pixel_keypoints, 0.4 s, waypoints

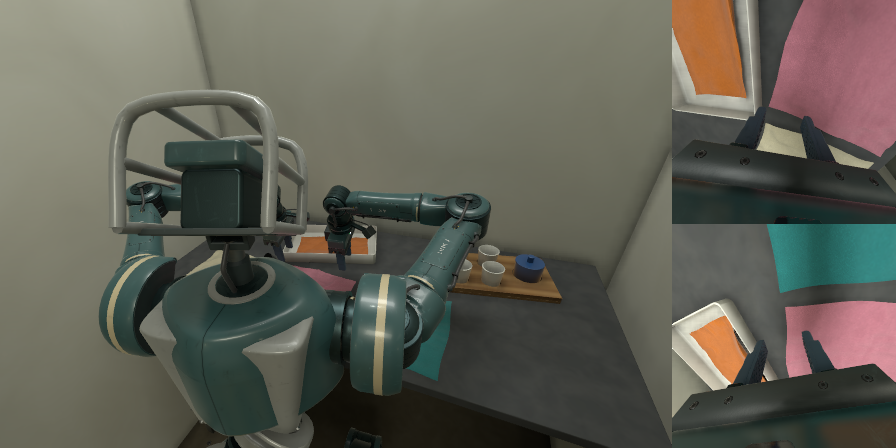R 26 101 933, 10 76 64, -28 64 -72, 49. L -156 83 988, 11 77 63, -30 63 -71, 49. Base. Camera 635, -6 -87 -49

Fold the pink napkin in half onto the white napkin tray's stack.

R489549442498591431487615423 L428528474428589455442568461 B500500500
